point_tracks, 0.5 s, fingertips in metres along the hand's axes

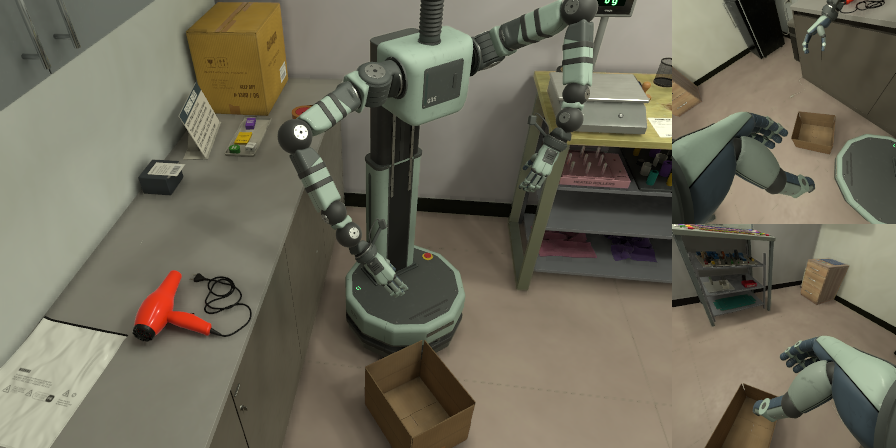R 176 155 1440, 55 38 74, 36 69 -63, 62, tips 13 2 104, 18 77 105, 3 76 105, -11 77 102. L 562 -140 1525, -28 44 85, 29 -81 51, 62, tips 12 -2 104, 18 -76 105, 3 -76 105, -11 -77 102. Base. Camera 1895, -4 -76 -64
0: (376.3, 264.2, 1.351)
1: (391.2, 267.1, 1.465)
2: (403.7, 289.2, 1.414)
3 thumb: (0.013, 0.002, 0.104)
4 index: (0.018, 0.077, 0.105)
5 middle: (0.003, 0.076, 0.105)
6 ring: (-0.011, 0.077, 0.102)
10: (549.3, 153.8, 1.422)
11: (524.9, 165.6, 1.545)
12: (522.2, 186.6, 1.504)
13 thumb: (0.012, -0.002, 0.104)
14 index: (0.018, -0.076, 0.105)
15 middle: (0.003, -0.076, 0.105)
16 ring: (-0.011, -0.077, 0.102)
base: (0.000, 0.000, 0.000)

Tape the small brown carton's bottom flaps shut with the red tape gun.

0: (370.6, 276.2, 1.352)
1: (392.8, 270.8, 1.457)
2: (405.0, 294.2, 1.409)
4 index: (0.018, 0.076, 0.105)
10: (541.2, 158.0, 1.418)
11: (504.7, 170.1, 1.523)
12: (508.6, 191.1, 1.475)
16 ring: (-0.011, -0.076, 0.102)
